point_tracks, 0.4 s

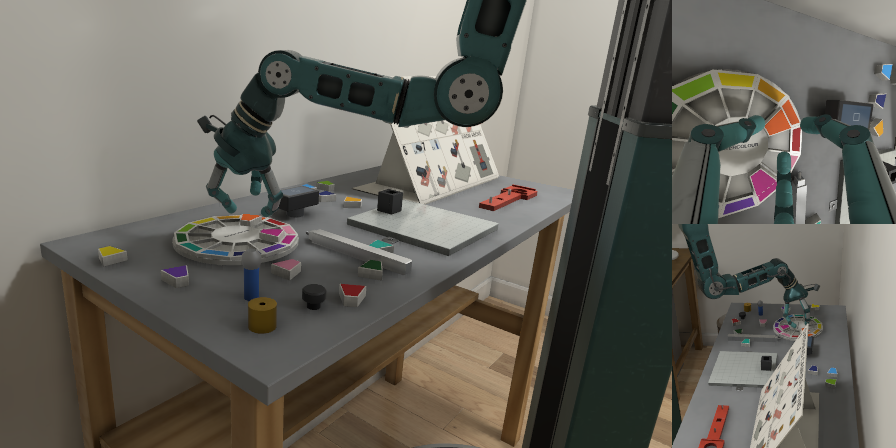R -149 -41 902, -4 70 71, 92 -26 30, 50, tips 0 -34 152, 27 15 152, -29 17 153. Base. Camera 317, 5 -95 -32
0: (243.9, 143.8, 0.816)
1: (230.6, 204.4, 0.891)
2: (269.1, 194.6, 0.912)
3: (0.000, -0.034, 0.152)
4: (0.027, 0.015, 0.152)
5: (-0.029, 0.017, 0.153)
base: (0.000, 0.000, 0.000)

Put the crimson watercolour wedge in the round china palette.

0: (265.5, 145.1, 0.738)
1: (238.3, 208.1, 0.810)
2: (276.9, 193.2, 0.846)
4: (0.030, 0.017, 0.153)
5: (-0.030, 0.017, 0.153)
